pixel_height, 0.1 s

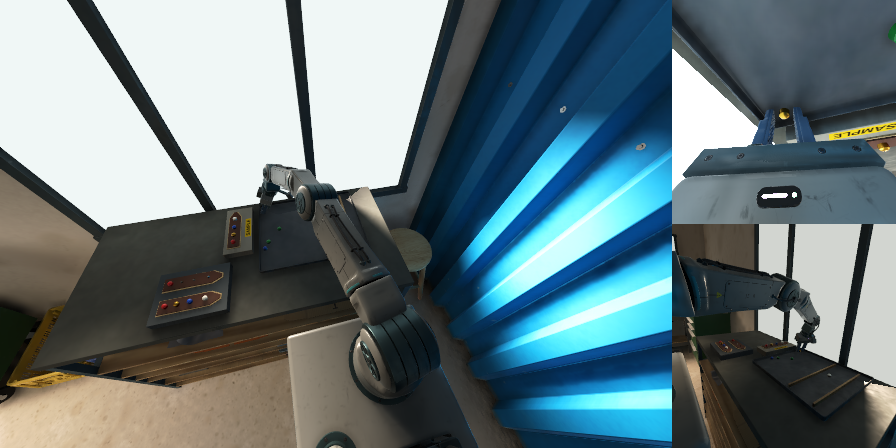R -330 748 714, -40 91 2, -4 0 -100, 26. Base. Camera 770, 0 77 64, 100 0 0

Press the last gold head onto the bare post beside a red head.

R263208021
